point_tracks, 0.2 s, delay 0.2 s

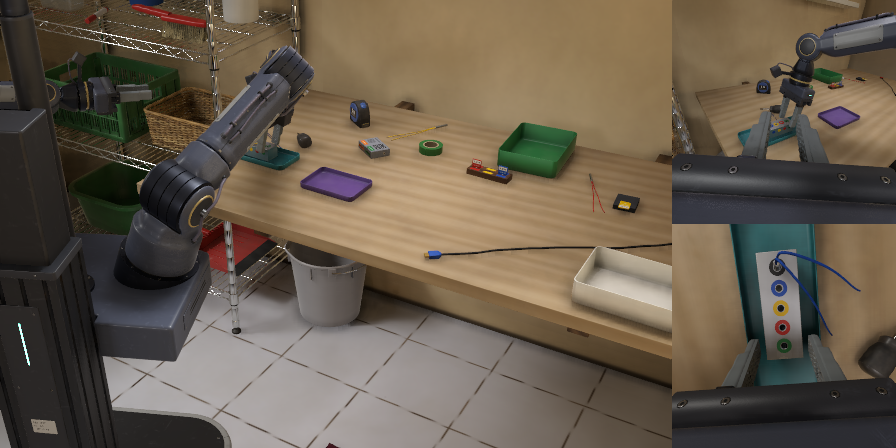R -173 -206 2113, -19 77 61, 56 -42 72, 52. L -450 -310 1946, 92 -12 38, 39 48 -79, 28. Base. Camera 1706, -1 -86 -50
0: (274.5, 102.0, 2.041)
1: (258.7, 147.4, 2.087)
2: (276.0, 137.5, 2.139)
10: (91.2, 94.2, 1.900)
11: (145.9, 94.7, 1.927)
12: (141.7, 87.6, 1.964)
base: (0.000, 0.000, 0.000)

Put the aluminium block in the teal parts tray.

0: (296.2, 74.8, 1.965)
1: (279.3, 122.6, 2.011)
2: (296.7, 112.9, 2.063)
10: (91.2, 94.1, 1.900)
11: (145.9, 94.7, 1.926)
12: (141.7, 87.6, 1.964)
